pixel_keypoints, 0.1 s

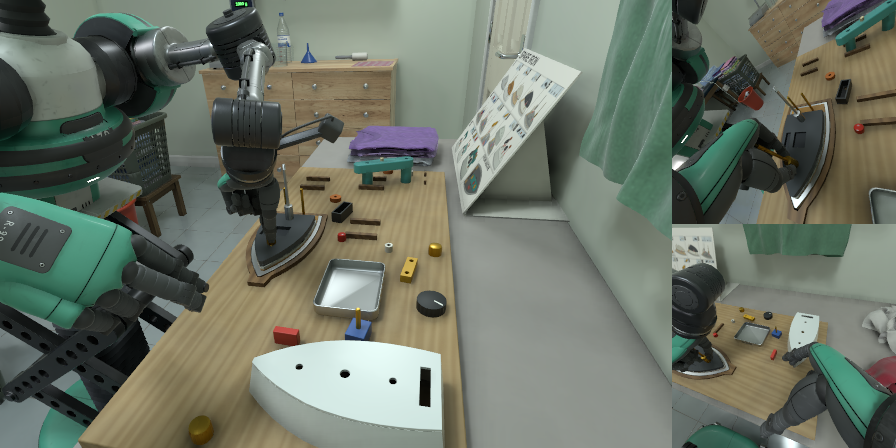R -184 51 361, -1 42 91, 97 23 -10, 96, tips 15 -9 124, 23 102 126, 7 103 125, -10 40 66, -21 39 60. L -107 9 602, 6 86 51, 36 45 -81, 3, tips 17 -34 124, 16 -59 126, 7 -45 63, -11 -43 56, -22 -42 51. Base. Camera 364, -4 -88 -48

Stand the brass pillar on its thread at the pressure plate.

R222500501t500500500i500502500m500500500r500500500l500500500 L419401500436514500427503502t501502500i500499500m500500500r500500500l500500500 B500500500
